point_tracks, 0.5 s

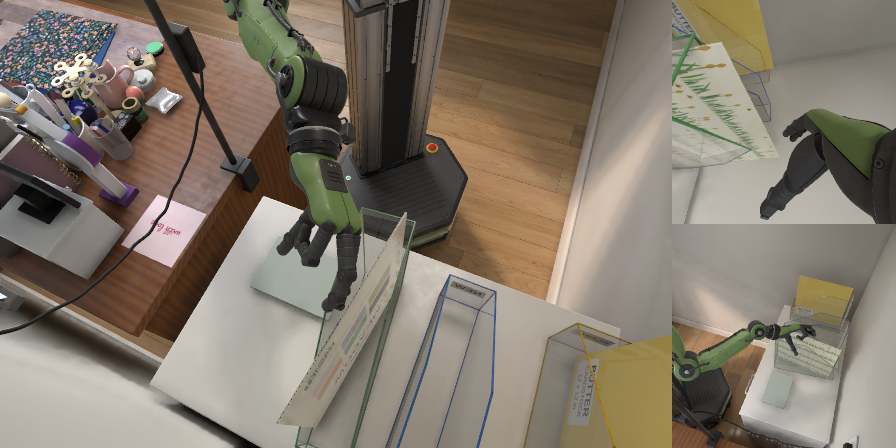R -34 58 490, -40 87 30, 58 49 -64, 96, tips 15 -10 124, 24 103 125, 7 104 126, -10 40 66. Camera 794, -8 -45 -89
0: (347.2, 182.4, 0.453)
1: (283.6, 245.4, 0.527)
2: (335.1, 299.9, 0.453)
3: (0.015, -0.010, 0.124)
4: (0.024, 0.103, 0.125)
5: (0.007, 0.104, 0.126)
6: (-0.010, 0.040, 0.066)

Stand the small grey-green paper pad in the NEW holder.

0: (298.7, 216.6, 0.518)
1: (284.0, 251.0, 0.636)
2: (288.6, 310.7, 0.550)
3: (0.015, -0.010, 0.125)
4: (0.024, 0.103, 0.126)
6: (-0.010, 0.041, 0.065)
